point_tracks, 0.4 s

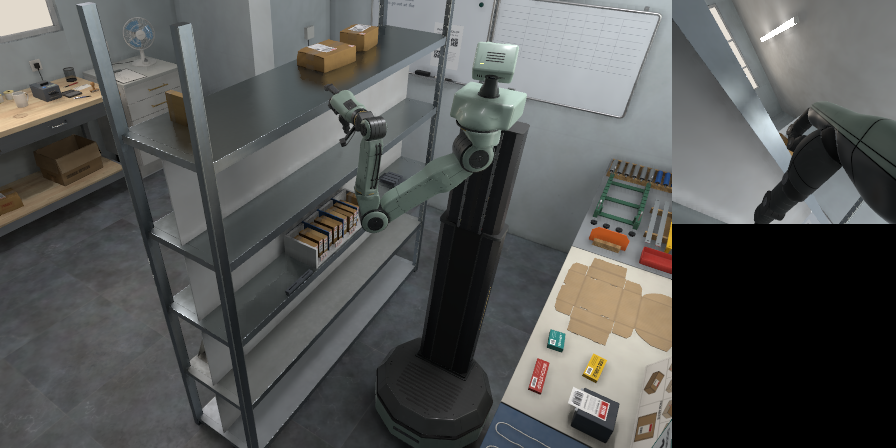R 1 -404 1757, -18 -2 98, -50 -86 -11, 99, tips 20 -20 145, 27 50 77, 5 147 146, -13 45 71. Base. Camera 1440, 1 -81 -58
0: (341.5, 103.9, 1.639)
1: (343.4, 125.8, 1.764)
2: (326.9, 96.8, 1.751)
3: (0.020, -0.020, 0.145)
4: (0.027, 0.050, 0.077)
5: (0.005, 0.147, 0.146)
6: (-0.013, 0.045, 0.071)
base: (0.000, 0.000, 0.000)

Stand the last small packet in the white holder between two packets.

0: (328.5, 73.2, 1.627)
1: (331.5, 98.8, 1.749)
2: (310.8, 72.0, 1.737)
3: (0.020, -0.019, 0.146)
4: (0.027, 0.050, 0.078)
